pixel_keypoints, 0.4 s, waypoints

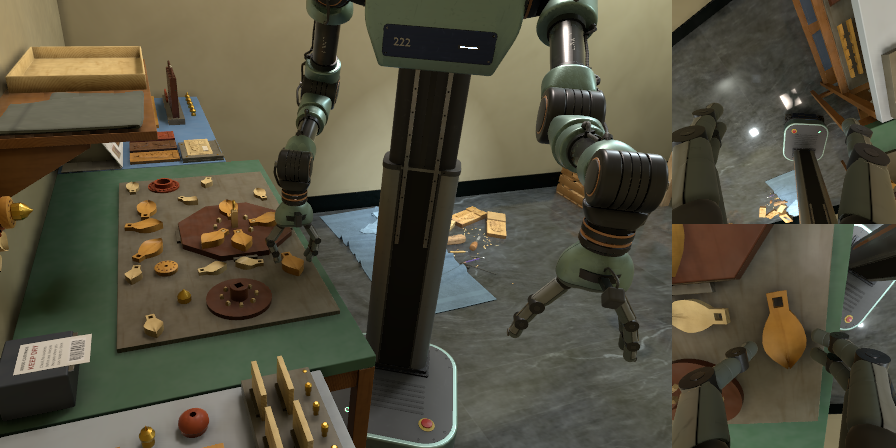R -105 76 1284, -6 88 47, 95 -10 31, 59, tips 0 -39 145, 12 38 146, -12 37 147. L 325 156 725, -5 88 47, -98 -14 15, 126, tips 0 75 145, 12 -74 147, -12 -74 147. Base. Camera 720, 5 -88 -47

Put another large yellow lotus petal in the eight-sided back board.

R456490506439558505473551506t500499500i500500500m500500500 L757557500679654500789680500 B500500500
